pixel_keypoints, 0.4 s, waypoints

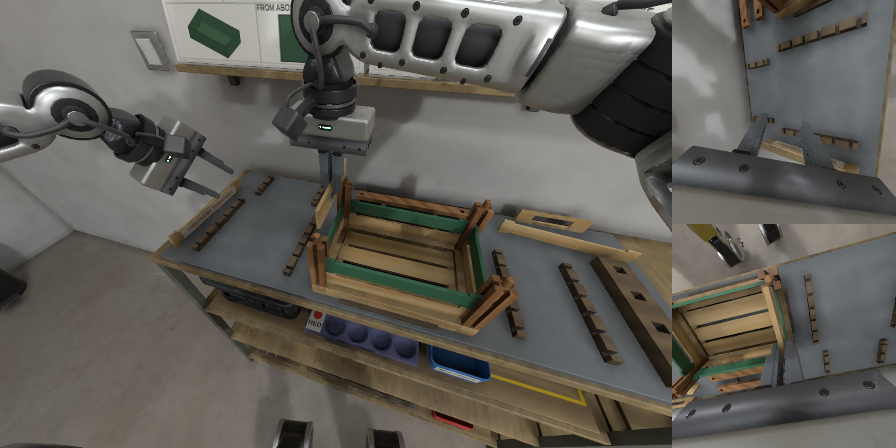R -6 -67 380, 1 69 73, -96 -20 21, 5. L -234 -86 447, 36 24 90, -48 88 -4, 45. Base. Camera 426, 0 -71 -70

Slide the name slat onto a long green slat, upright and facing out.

R494328500502441501490438499 L331385571372456550381420580 B500500500
